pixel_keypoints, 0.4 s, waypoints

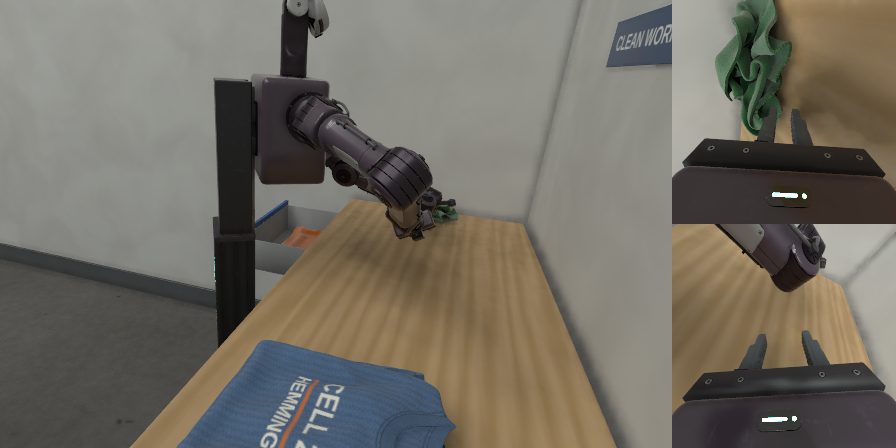R 257 19 1265, 34 17 92, 90 -34 -27, 50. L 350 -26 1641, 8 32 94, -6 95 -32, 20. Base. Camera 1372, 7 -93 -36

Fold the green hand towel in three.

R570510505570508506592510497 L590475504585497505585483504 B500500500
